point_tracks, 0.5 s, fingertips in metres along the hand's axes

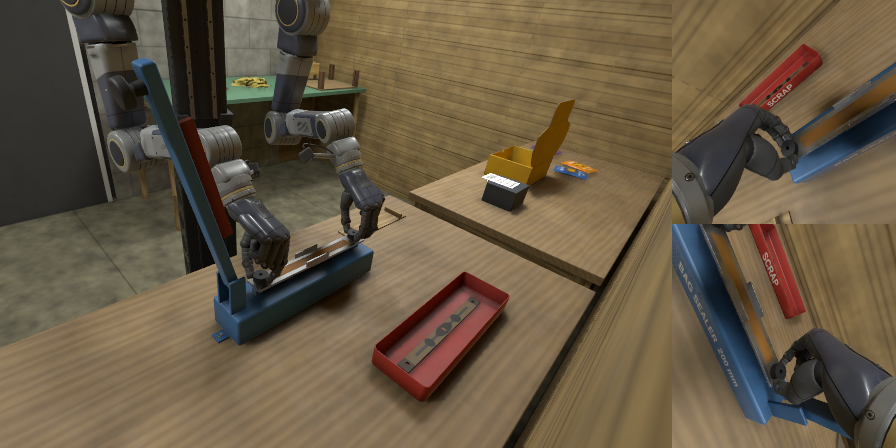R -133 91 670, -19 96 22, 95 23 -20, 11, tips 13 27 123, 16 62 125, 7 44 65, -10 41 58, -21 40 52. L 44 19 833, -10 86 50, -68 -43 59, 19, tips 18 -25 124, 24 -61 125, 6 -58 125, -9 -40 61, -21 -40 55. Base. Camera 1325, 10 -86 -50
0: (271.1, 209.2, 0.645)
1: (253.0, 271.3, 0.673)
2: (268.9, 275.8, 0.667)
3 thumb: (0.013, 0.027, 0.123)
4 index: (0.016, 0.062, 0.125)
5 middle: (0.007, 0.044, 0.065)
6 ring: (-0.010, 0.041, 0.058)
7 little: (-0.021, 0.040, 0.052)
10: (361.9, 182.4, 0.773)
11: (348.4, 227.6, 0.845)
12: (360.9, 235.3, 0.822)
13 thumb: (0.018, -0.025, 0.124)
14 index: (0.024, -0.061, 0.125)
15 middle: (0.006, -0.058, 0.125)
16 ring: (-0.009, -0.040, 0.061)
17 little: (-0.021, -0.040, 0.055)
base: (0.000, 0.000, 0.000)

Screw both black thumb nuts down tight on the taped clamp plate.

0: (280.2, 213.2, 0.635)
1: (257.4, 270.4, 0.676)
2: (263.0, 276.3, 0.663)
3 thumb: (0.019, 0.039, 0.120)
4 index: (0.018, 0.046, 0.120)
5 middle: (0.007, 0.045, 0.064)
6 ring: (-0.011, 0.042, 0.057)
7 little: (-0.021, 0.042, 0.051)
10: (360.7, 182.3, 0.773)
11: (352.2, 228.6, 0.843)
12: (354.4, 234.3, 0.823)
13 thumb: (0.013, -0.038, 0.120)
14 index: (0.022, -0.050, 0.122)
15 middle: (0.006, -0.049, 0.122)
16 ring: (-0.010, -0.041, 0.057)
17 little: (-0.021, -0.041, 0.051)
